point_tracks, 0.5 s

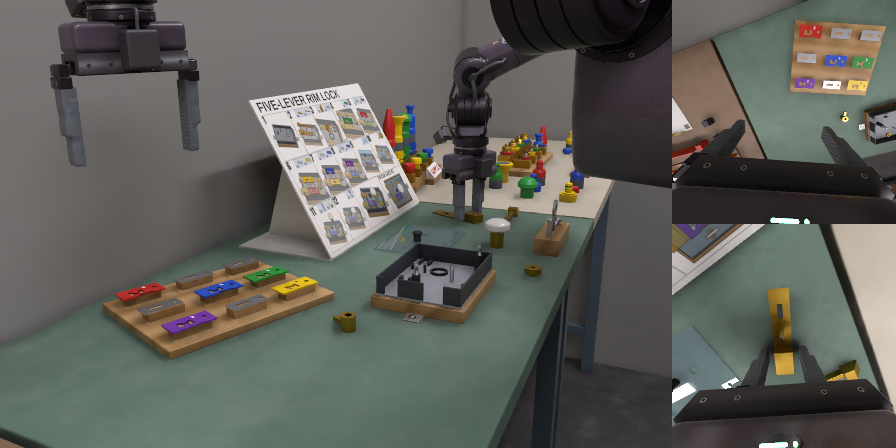R 268 -25 1280, 2 96 27, 79 -18 58, 42. L -205 -80 647, 3 96 28, 77 -20 61, 110. Base. Camera 1208, -2 -96 -28
0: (469.1, 152.2, 1.247)
1: (456.7, 213.5, 1.262)
2: (477.3, 208.3, 1.298)
10: (121.7, 22.2, 0.614)
11: (193.0, 137.5, 0.687)
12: (70.9, 152.9, 0.608)
base: (0.000, 0.000, 0.000)

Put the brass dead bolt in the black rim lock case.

0: (469.1, 153.5, 1.247)
1: (463.3, 213.1, 1.273)
2: (470.7, 211.2, 1.286)
10: (122.0, 22.1, 0.614)
11: (193.2, 137.5, 0.687)
12: (71.1, 152.9, 0.607)
